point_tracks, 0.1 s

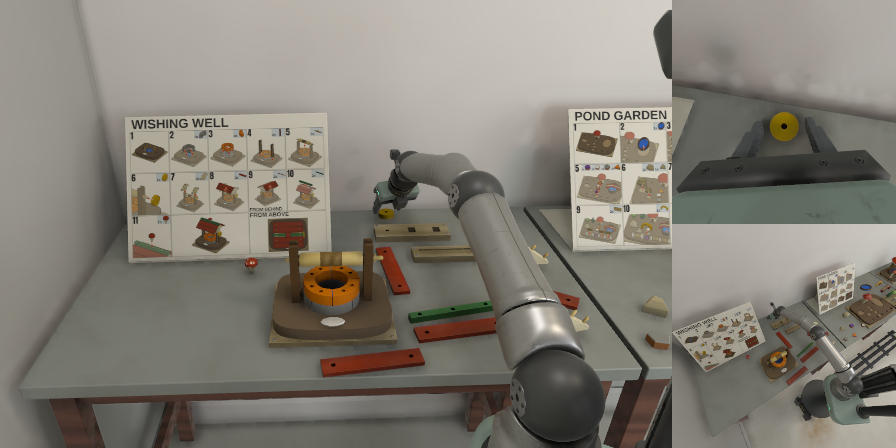R 147 -48 1506, -17 43 89, 96 -15 26, 60. Camera 1611, -1 -88 -48
0: (398.1, 185.8, 1.399)
1: (373.3, 208.3, 1.496)
2: (399.3, 204.4, 1.516)

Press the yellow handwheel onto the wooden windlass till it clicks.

0: (396.9, 189.6, 1.409)
1: (372.3, 211.7, 1.505)
2: (398.3, 207.8, 1.526)
